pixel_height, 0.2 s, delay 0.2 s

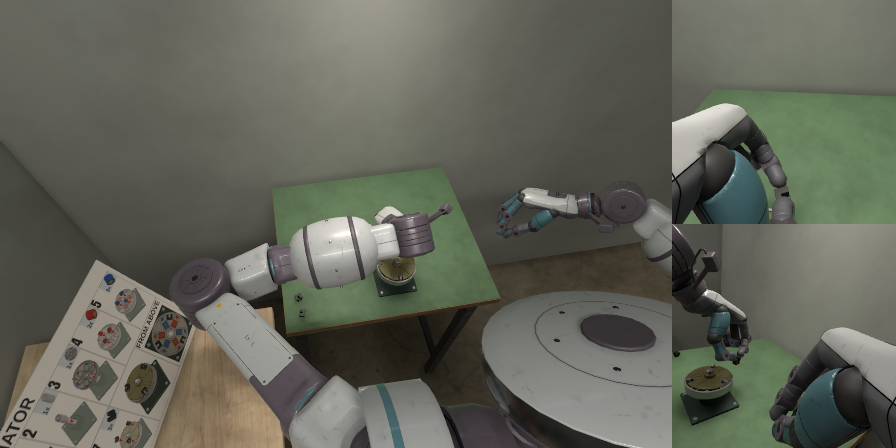R 433 844 583, -48 86 -15, -70 -28 66, 0, tips 20 51 152, 30 65 155, 5 64 154. L 176 907 604, 34 93 15, 63 -11 -77, 5, tips 25 -39 134, 27 -72 136, 9 -55 84. Base. Camera 1029, 0 81 58, 100 0 0

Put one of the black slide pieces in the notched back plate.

R505229185t501502500i500498500m501499499 L407248109508496505495t501496498i501504499m500500499 B500500500
